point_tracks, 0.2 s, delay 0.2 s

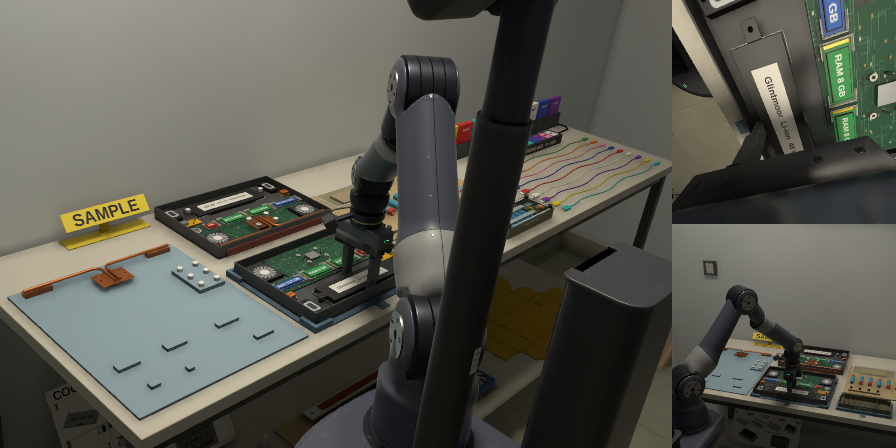R 47 107 1559, -10 89 44, -71 -37 59, 55. Base. Camera 809, 10 -89 -44
0: (365.1, 222.6, 1.507)
1: (371.7, 283.3, 1.537)
2: (344.6, 267.9, 1.581)
base: (0.000, 0.000, 0.000)

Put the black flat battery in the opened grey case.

0: (365.0, 224.9, 1.509)
1: (370.1, 284.5, 1.542)
2: (346.0, 270.8, 1.582)
